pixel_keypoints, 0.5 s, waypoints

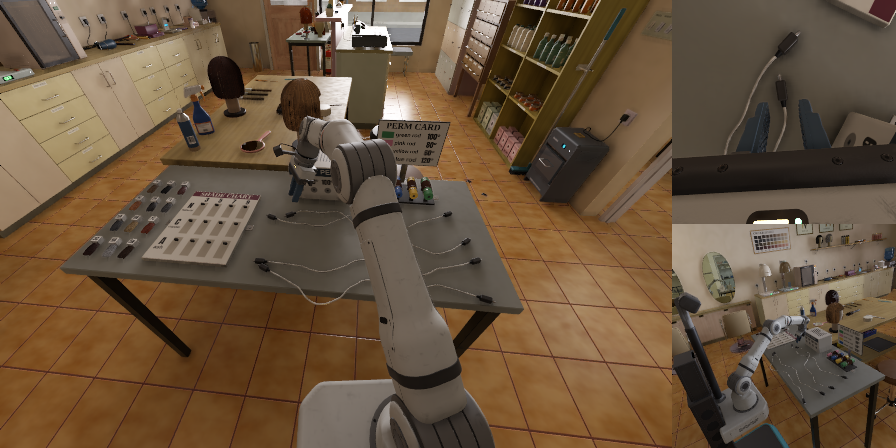R -142 -96 859, -34 77 54, -40 -64 66, 29. Base. Camera 609, 0 -72 -69

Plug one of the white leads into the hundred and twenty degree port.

R462428516454479520452466521 B500500500
